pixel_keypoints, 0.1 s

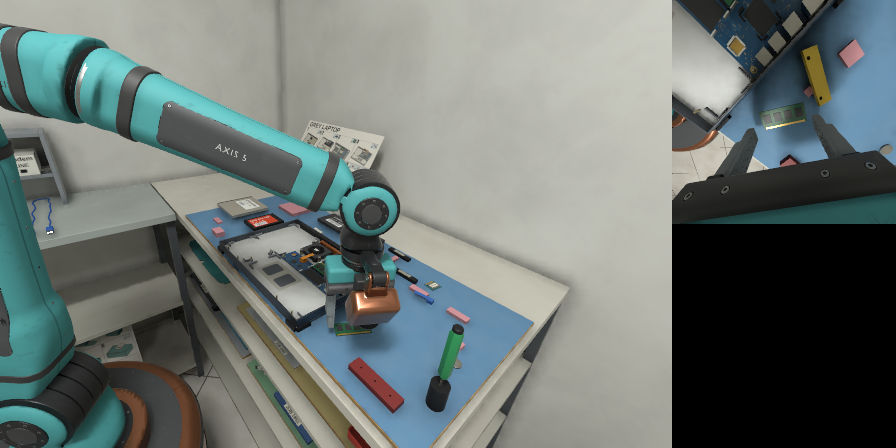R 34 168 547, -6 90 43, 98 -2 18, 77. Camera 431, 5 -90 -43

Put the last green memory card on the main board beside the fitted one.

R524559505
